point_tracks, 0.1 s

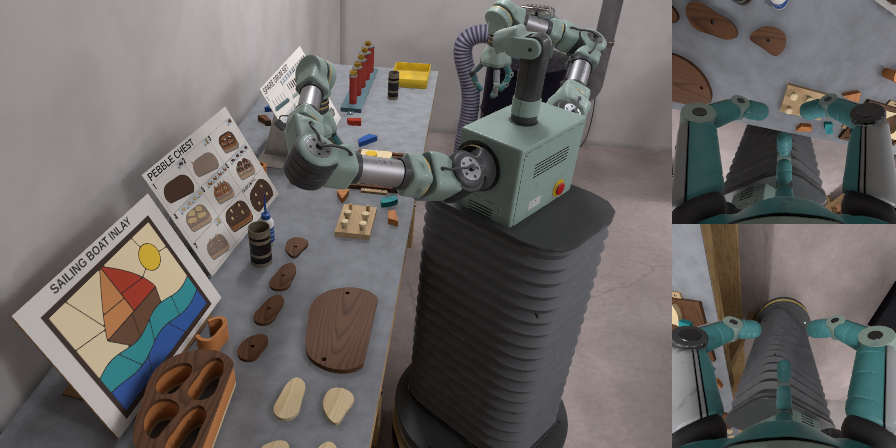R 487 -415 1986, 0 83 55, 84 30 -45, 55, tips 0 -35 137, 31 18 137, -31 18 137. L -45 -145 1583, 0 83 55, -56 -45 69, 37, tips 0 27 133, 23 -14 133, -23 -13 132. Base. Camera 981, 0 -83 -55
0: (495.3, 53.5, 1.920)
1: (478.7, 88.6, 2.003)
2: (501.5, 93.5, 1.970)
3: (0.000, -0.035, 0.137)
4: (0.031, 0.018, 0.137)
5: (-0.031, 0.018, 0.137)
10: (315.9, 120.6, 1.516)
11: (310.7, 160.5, 1.602)
12: (323.2, 169.4, 1.563)
13: (0.000, 0.027, 0.133)
14: (0.023, -0.014, 0.133)
15: (-0.023, -0.013, 0.132)
base: (0.000, 0.000, 0.000)

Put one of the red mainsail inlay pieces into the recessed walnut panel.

0: (495.3, 53.5, 1.920)
1: (478.7, 88.6, 2.003)
2: (501.5, 93.5, 1.969)
10: (315.7, 120.8, 1.516)
11: (310.5, 160.6, 1.602)
12: (323.1, 169.6, 1.562)
base: (0.000, -0.001, 0.001)
